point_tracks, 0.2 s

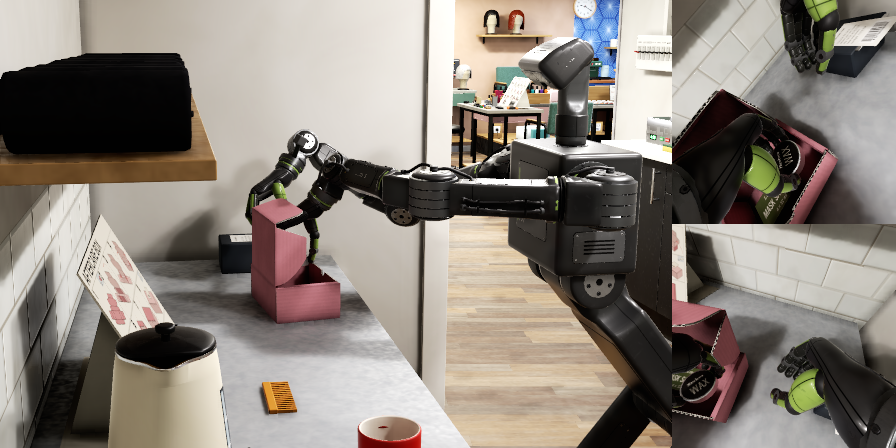R -154 0 2167, 14 96 -26, -98 10 -16, 26, tips 15 27 124, 21 67 126, 4 68 126, -12 68 121, -28 70 109. L -88 72 2048, 0 98 21, 99 3 -16, 49, tips 15 -14 124, 21 -78 126, 4 -78 126, -12 -72 122, -28 -90 109. Base. Camera 576, 0 -98 -20
0: (263.1, 174.6, 2.198)
1: (278.8, 222.0, 2.171)
2: (259.3, 223.9, 2.163)
3: (0.015, 0.027, 0.124)
4: (0.021, 0.067, 0.126)
5: (0.004, 0.068, 0.126)
6: (-0.012, 0.068, 0.121)
7: (-0.028, 0.070, 0.109)
10: (294.3, 202.3, 2.023)
11: (310.3, 256.3, 2.042)
12: (279.6, 255.1, 2.053)
13: (0.015, -0.014, 0.124)
14: (0.021, -0.078, 0.126)
15: (0.004, -0.078, 0.126)
16: (-0.012, -0.072, 0.122)
17: (-0.028, -0.090, 0.109)
base: (0.000, 0.000, 0.000)

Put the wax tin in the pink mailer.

0: (263.0, 174.5, 2.198)
1: (278.8, 222.0, 2.170)
2: (259.2, 223.9, 2.163)
3: (0.015, 0.026, 0.124)
4: (0.021, 0.067, 0.125)
5: (0.004, 0.068, 0.125)
10: (286.8, 215.9, 2.022)
11: (299.2, 269.7, 2.043)
12: (275.3, 268.6, 2.052)
13: (0.016, -0.031, 0.122)
14: (0.020, -0.068, 0.124)
15: (0.004, -0.071, 0.124)
